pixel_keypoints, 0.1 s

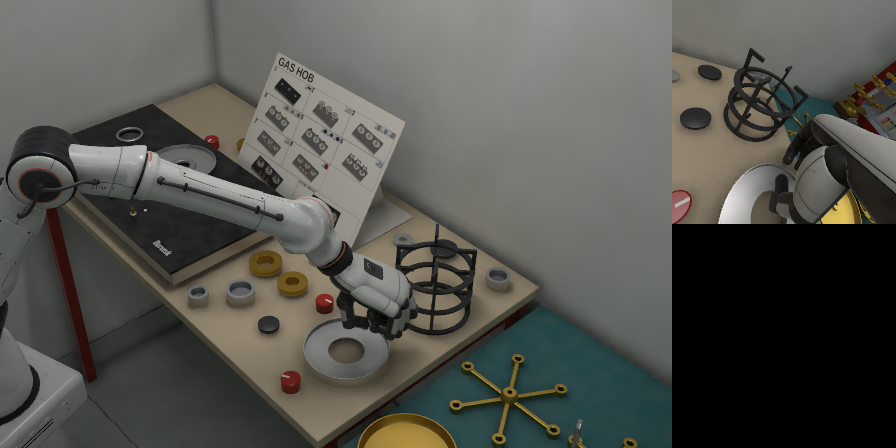R 73 195 1610, -3 78 62, 100 4 0, 8, tips 25 46 155, 25 88 157, 9 62 105, -14 57 94, -31 56 84. Base. Camera 1187, 0 -79 -61

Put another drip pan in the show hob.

R552595496543667496555668495t500499499i500499500m500500500r500500500l500500500 B500500500
